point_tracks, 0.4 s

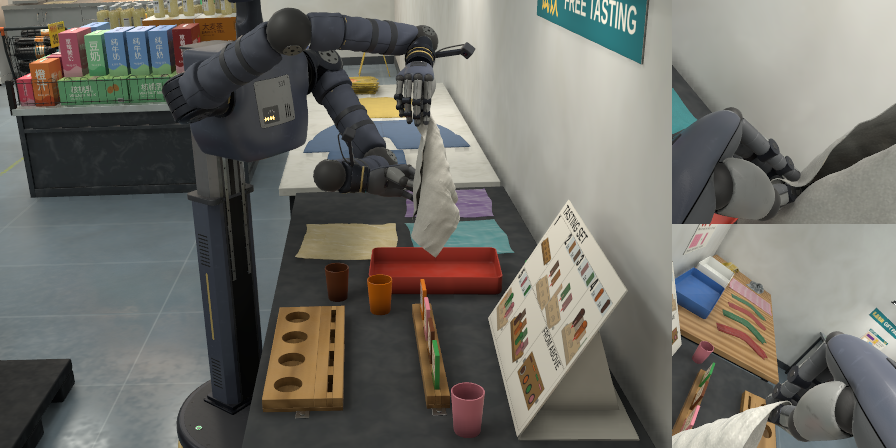R 178 -215 1638, -4 100 -8, -17 -9 -98, 0, tips 15 40 125, 22 48 125, 4 48 126, -12 47 121, -28 49 109. L 201 -80 1734, 75 36 -55, -65 28 -70, 0, tips 14 -38 125, 20 -51 126, 4 -48 126, -13 -47 121, -27 -49 110. Base. Camera 785, -4 -94 -35
0: (423.6, 60.7, 1.648)
1: (422.3, 119.0, 1.648)
2: (421.7, 116.9, 1.628)
3: (0.015, 0.040, 0.125)
4: (0.022, 0.048, 0.125)
5: (0.004, 0.048, 0.126)
6: (-0.012, 0.047, 0.121)
7: (-0.028, 0.049, 0.109)
10: (384.4, 168.2, 1.800)
11: (425.2, 187.0, 1.727)
12: (430.5, 184.8, 1.741)
13: (0.014, -0.038, 0.125)
14: (0.020, -0.051, 0.126)
15: (0.004, -0.048, 0.126)
16: (-0.013, -0.047, 0.121)
17: (-0.027, -0.049, 0.110)
base: (0.000, 0.000, 0.000)

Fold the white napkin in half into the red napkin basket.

0: (421.9, 60.4, 1.651)
1: (420.9, 118.8, 1.652)
2: (420.3, 116.8, 1.633)
3: (0.017, 0.061, 0.117)
4: (0.020, 0.039, 0.121)
5: (0.005, 0.042, 0.123)
10: (395.1, 164.3, 1.816)
11: (429.4, 186.0, 1.732)
12: (435.8, 184.1, 1.744)
13: (0.017, -0.059, 0.117)
14: (0.020, -0.039, 0.121)
15: (0.005, -0.042, 0.122)
16: (-0.013, -0.046, 0.121)
